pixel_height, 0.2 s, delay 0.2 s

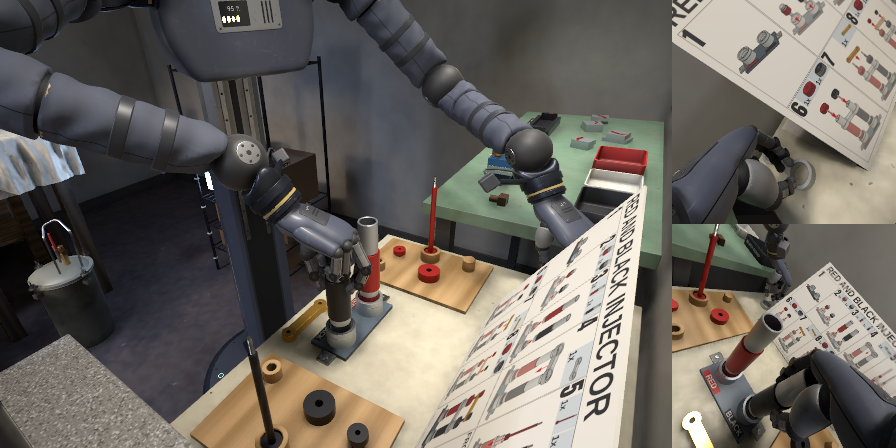R -20 352 473, 5 100 -4, 98 -5 -18, 30, tips 13 25 124, 24 71 125, 6 69 125, -10 41 60, -21 40 55. L 351 417 543, 4 100 1, -40 1 91, 12, tips 15 -34 124, 23 -61 125, 6 -62 125, -10 -40 65, -21 -39 59. Base. Camera 475, -3 47 88, 100 6 0

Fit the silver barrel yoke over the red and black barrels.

R335282119500500500485t503521494i498488497m499490497r500501498l500501499 L550277054499483504507t500505501i500498501m500498501r500500501l500500501 B500500500
